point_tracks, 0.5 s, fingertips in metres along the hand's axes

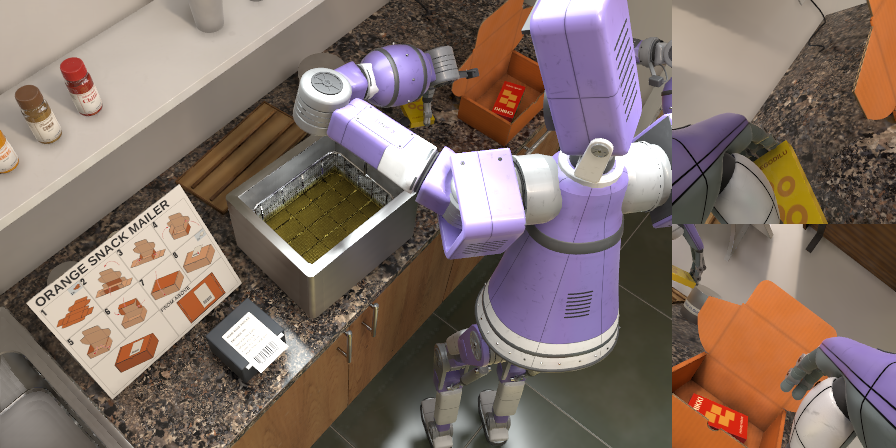R 599 -371 1592, -32 30 90, -72 -69 -3, 73, tips 15 3 125, 21 91 125, 4 91 125, -13 91 122. L 186 -285 1560, -3 59 81, 29 78 -56, 96, tips 16 22 118, 22 -113 120, 4 -112 122, -12 -112 119. Base. Camera 2234, -1 -55 -83
0: (621.5, 40.1, 1.484)
1: (600.0, 80.9, 1.593)
2: (572.3, 53.9, 1.591)
3 thumb: (0.015, 0.003, 0.125)
4 index: (0.021, 0.091, 0.125)
5 middle: (0.004, 0.091, 0.125)
6 ring: (-0.013, 0.091, 0.122)
10: (421.7, 60.8, 1.463)
11: (423.6, 118.3, 1.527)
12: (406.0, 84.7, 1.592)
13 thumb: (0.016, 0.022, 0.118)
14 index: (0.022, -0.113, 0.120)
15 middle: (0.004, -0.112, 0.122)
16 ring: (-0.012, -0.112, 0.119)
base: (0.000, 0.000, 0.000)

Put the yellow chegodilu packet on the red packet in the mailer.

0: (621.4, 40.1, 1.484)
1: (599.9, 80.9, 1.593)
2: (572.2, 53.9, 1.591)
10: (473.4, 74.9, 1.466)
11: (466.2, 131.6, 1.533)
12: (463.4, 95.3, 1.598)
13 thumb: (0.015, 0.009, 0.122)
14 index: (0.022, -0.103, 0.124)
15 middle: (0.004, -0.105, 0.124)
16 ring: (-0.013, -0.110, 0.120)
